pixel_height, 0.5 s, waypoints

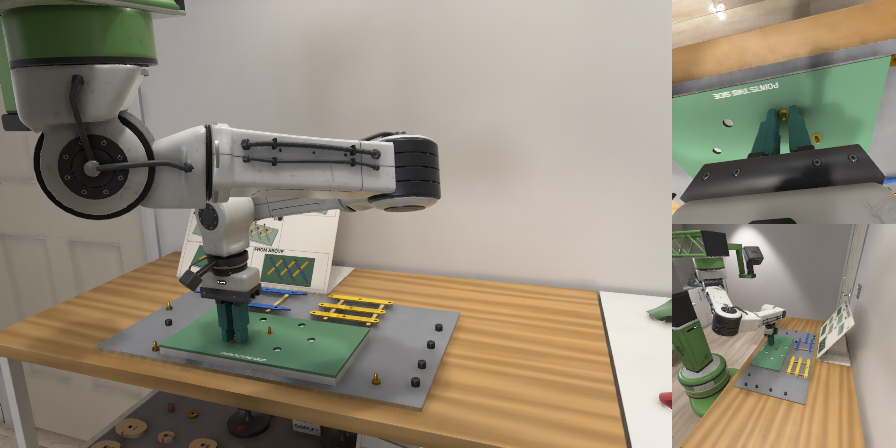R -196 419 865, 0 100 0, -93 0 37, 17. Base. Camera 461, -1 25 97, 100 4 0

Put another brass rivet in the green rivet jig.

R232325057500502500503 B500500500
